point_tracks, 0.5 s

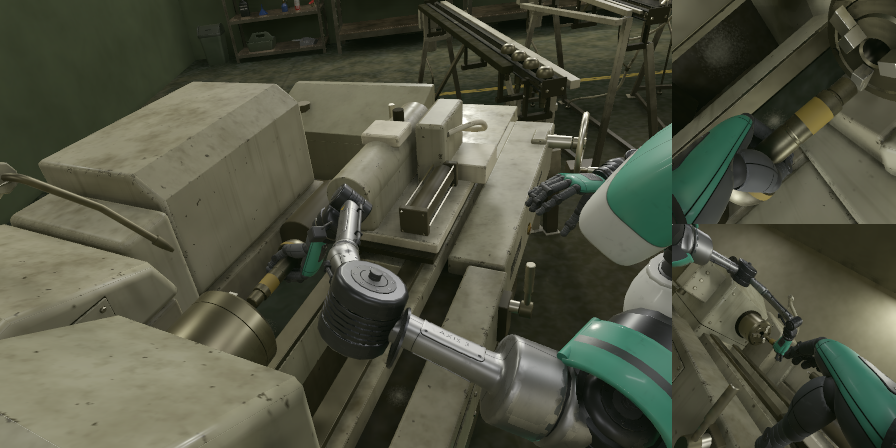R 457 -7 1032, -60 77 22, -72 -40 -56, 96, tips 15 -12 123, 21 106 124, 4 106 125, -13 107 122, -28 104 103. L -132 77 1008, -89 5 45, -20 -94 -29, 0, tips 20 -54 118, 21 -63 127, 5 -36 99, -12 -94 122, -29 -92 108. Camera 778, -14 -82 -55
0: (592.4, 174.9, 1.005)
1: (564.1, 230.6, 1.065)
2: (538.1, 208.2, 0.999)
3: (0.015, -0.012, 0.123)
4: (0.021, 0.106, 0.124)
5: (0.004, 0.106, 0.125)
6: (-0.013, 0.107, 0.122)
7: (-0.028, 0.104, 0.103)
10: (322.4, 259.2, 0.955)
11: (269.9, 255.7, 1.005)
12: (272.1, 264.6, 1.011)
13: (0.020, -0.054, 0.118)
14: (0.021, -0.063, 0.127)
15: (0.005, -0.036, 0.099)
16: (-0.012, -0.094, 0.122)
17: (-0.029, -0.092, 0.108)

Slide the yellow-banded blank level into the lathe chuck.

0: (584.0, 194.4, 0.968)
1: (558.3, 244.6, 1.052)
2: (536.3, 242.1, 0.969)
4: (0.021, 0.105, 0.124)
10: (323.0, 256.4, 0.950)
11: (270.6, 254.2, 1.002)
12: (273.1, 263.1, 1.008)
13: (0.021, -0.079, 0.101)
14: (0.020, -0.047, 0.124)
15: (0.005, -0.032, 0.093)
17: (-0.027, -0.089, 0.109)
